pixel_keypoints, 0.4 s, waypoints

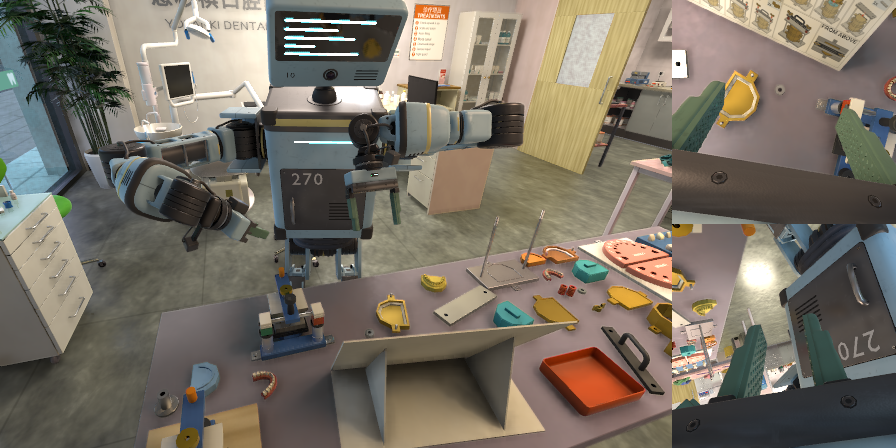R -184 13 794, 43 25 87, -73 -46 50, 32. L 94 -3 776, 14 99 2, -95 14 -29, 92. Base. Camera 678, 2 -88 -48

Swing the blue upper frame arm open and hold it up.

R381547567430552544424524531 L519455556503534561546523557 B500500500
